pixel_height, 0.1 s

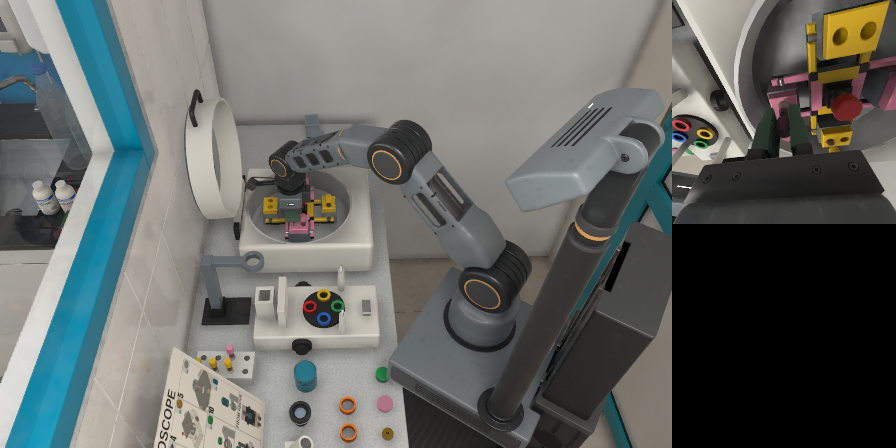R -117 1069 987, -1 100 0, -3 0 100, 15. Base. Camera 1228, 0 75 67, 100 0 0

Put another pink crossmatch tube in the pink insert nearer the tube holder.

R292216147500500500497 B500500500
